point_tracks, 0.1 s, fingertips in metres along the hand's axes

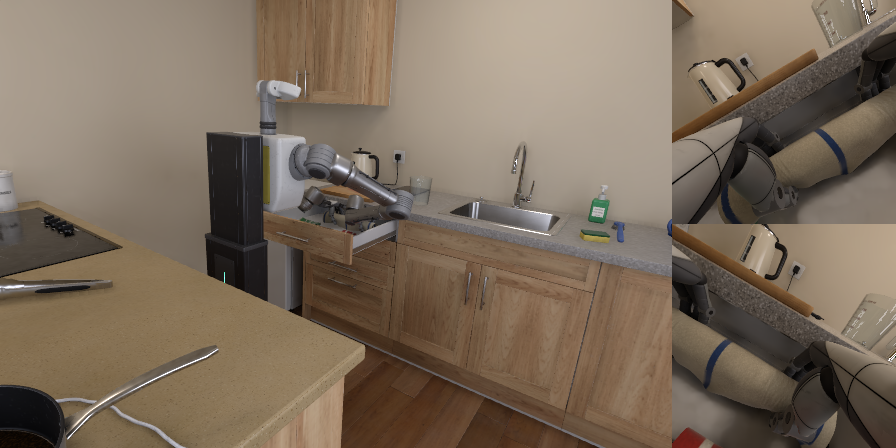R 150 15 2106, 4 82 57, 60 -47 65, 30, tips 14 24 134, 25 71 136, 7 70 135, -11 71 132. L 10 -22 2208, 24 88 42, -59 47 -65, 30, tips 15 -27 134, 25 -73 135, 7 -72 135, -11 -73 132. Base. Camera 1400, 4 -96 -28
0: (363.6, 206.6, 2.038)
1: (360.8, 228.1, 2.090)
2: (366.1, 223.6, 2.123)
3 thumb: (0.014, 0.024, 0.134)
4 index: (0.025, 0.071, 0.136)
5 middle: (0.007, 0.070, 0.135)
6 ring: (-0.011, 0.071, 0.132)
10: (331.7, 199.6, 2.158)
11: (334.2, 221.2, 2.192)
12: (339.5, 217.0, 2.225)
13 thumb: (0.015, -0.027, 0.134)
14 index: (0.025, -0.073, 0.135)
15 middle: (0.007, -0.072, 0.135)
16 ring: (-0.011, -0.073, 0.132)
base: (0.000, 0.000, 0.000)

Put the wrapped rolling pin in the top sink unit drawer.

0: (364.0, 206.8, 2.042)
1: (361.9, 227.7, 2.097)
2: (365.6, 224.5, 2.121)
3 thumb: (0.015, 0.032, 0.133)
4 index: (0.024, 0.067, 0.135)
5 middle: (0.006, 0.069, 0.135)
6 ring: (-0.011, 0.070, 0.131)
10: (332.1, 200.0, 2.161)
11: (335.4, 221.0, 2.200)
12: (339.1, 218.1, 2.223)
13 thumb: (0.017, -0.049, 0.128)
14 index: (0.024, -0.059, 0.132)
15 middle: (0.007, -0.066, 0.132)
16 ring: (-0.011, -0.069, 0.131)
base: (0.000, 0.000, -0.001)
